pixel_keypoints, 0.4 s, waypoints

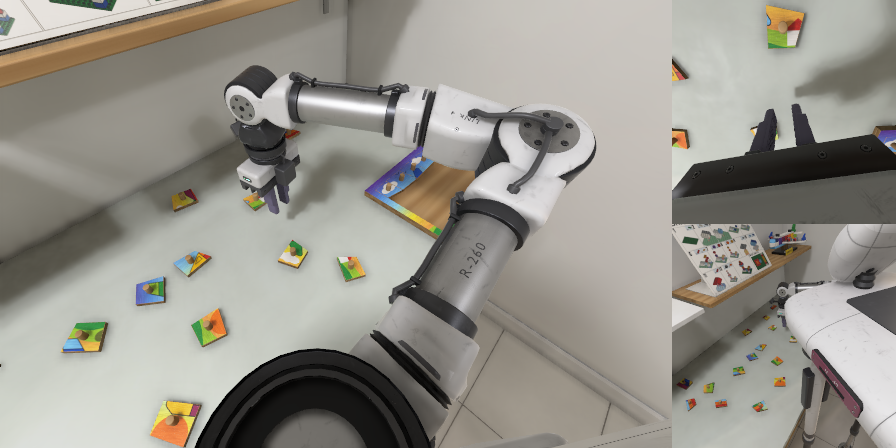R -116 -44 598, 1 63 78, 53 -66 53, 23. Base. Camera 507, 0 -63 -77

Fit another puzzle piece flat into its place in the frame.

R331448391352529406369506410 B500500500
